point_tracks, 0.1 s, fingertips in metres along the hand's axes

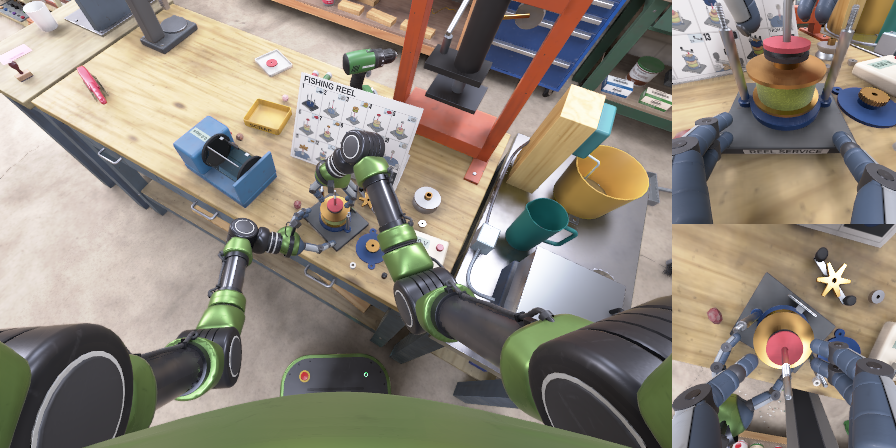R -4 -69 904, 3 47 88, 99 9 -8, 56, tips 0 -37 145, 12 36 147, -12 36 146. L -54 13 972, 67 -31 67, 63 72 -29, 110, tips 0 63 146, 12 -63 147, -12 -64 147. Base. Camera 1802, 0 -46 -89
0: (331.8, 173.0, 0.798)
1: (320.1, 197.4, 0.907)
2: (346.9, 199.8, 0.901)
3 thumb: (0.000, -0.037, 0.145)
4 index: (0.012, 0.036, 0.147)
5 middle: (-0.012, 0.036, 0.146)
10: (286.8, 241.3, 0.891)
11: (330.7, 243.2, 0.953)
12: (304.6, 212.2, 0.991)
13 thumb: (0.000, 0.063, 0.146)
14 index: (0.012, -0.063, 0.147)
15 middle: (-0.012, -0.064, 0.147)
base: (0.000, 0.000, 0.000)

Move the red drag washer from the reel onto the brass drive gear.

0: (332.1, 177.5, 0.816)
1: (320.6, 200.9, 0.926)
2: (347.0, 203.2, 0.919)
4 index: (0.012, 0.037, 0.147)
10: (287.6, 243.3, 0.898)
11: (330.7, 245.7, 0.962)
12: (304.9, 214.5, 0.999)
13 thumb: (0.000, 0.064, 0.146)
15 middle: (-0.012, -0.063, 0.148)
